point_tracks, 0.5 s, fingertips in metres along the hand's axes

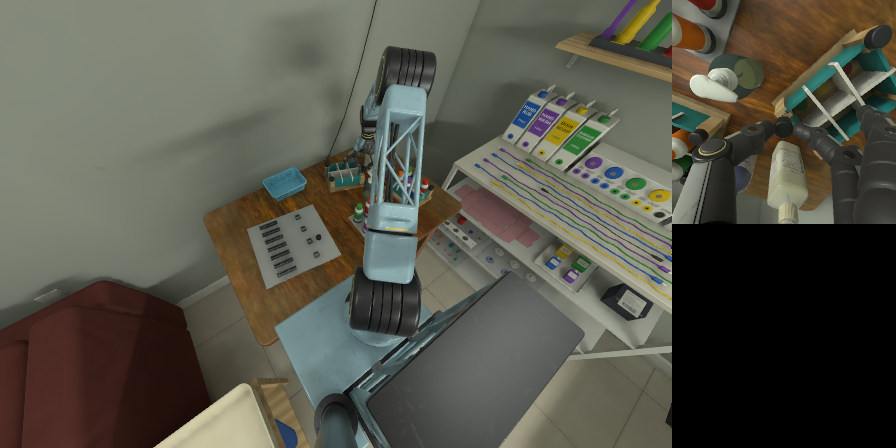R 145 -309 1188, -1 56 83, -86 -43 28, 23, tips 0 -25 175, 30 100 174, 0 22 177, -30 100 173. Camera 948, 0 -57 -82
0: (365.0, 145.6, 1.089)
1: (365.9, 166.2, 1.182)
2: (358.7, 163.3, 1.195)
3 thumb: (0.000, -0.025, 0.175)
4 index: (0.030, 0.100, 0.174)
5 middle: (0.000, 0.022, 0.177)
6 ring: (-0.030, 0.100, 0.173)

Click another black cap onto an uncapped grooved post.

0: (364.6, 148.5, 1.106)
1: (364.3, 168.1, 1.202)
2: (359.6, 166.2, 1.209)
3 thumb: (0.000, -0.022, 0.174)
5 middle: (0.000, 0.016, 0.175)
